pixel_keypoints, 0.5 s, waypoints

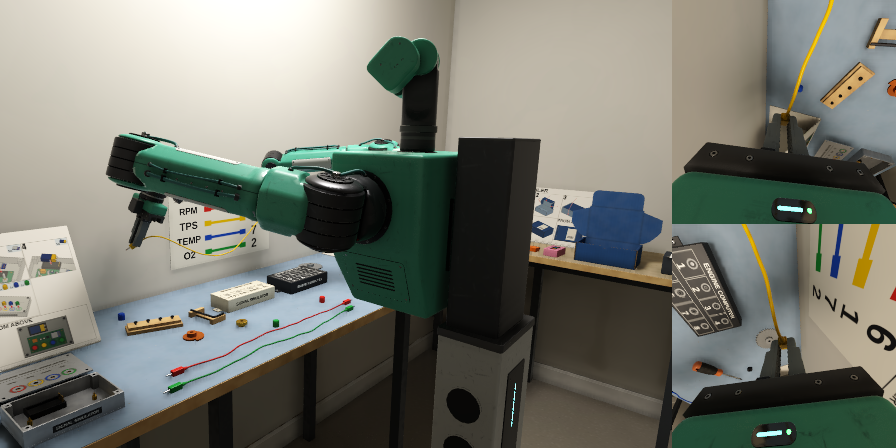R -212 -25 1691, -1 86 51, -78 -33 54, 11. L -546 46 1286, -37 93 6, 72 32 -61, 11. Base. Camera 504, 3 -98 -18

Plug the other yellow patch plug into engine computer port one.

R443428486439478473436475472 L337442506336505532331502524 B500501500
